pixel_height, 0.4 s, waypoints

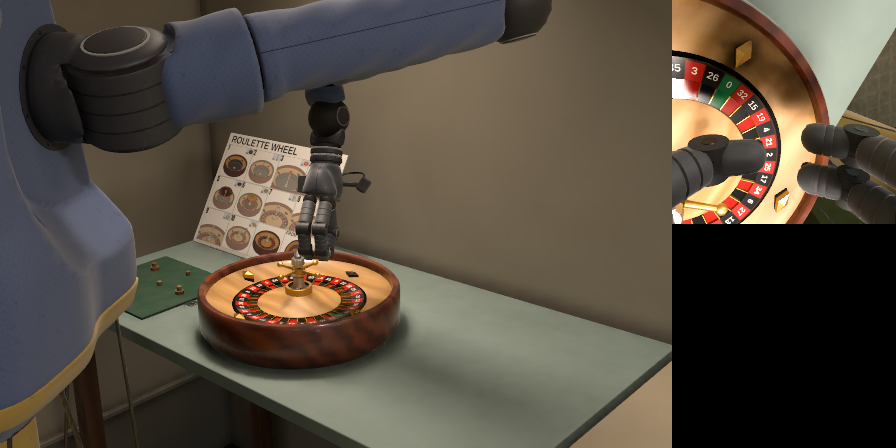R -44 543 1455, -9 93 -36, -23 -37 -90, 22, tips 0 -24 158, 15 21 160, -15 21 160. Base. Camera 716, -1 31 95, 100 3 0

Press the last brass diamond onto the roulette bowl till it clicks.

R273247179505443500497t500502499i500499500m500499500
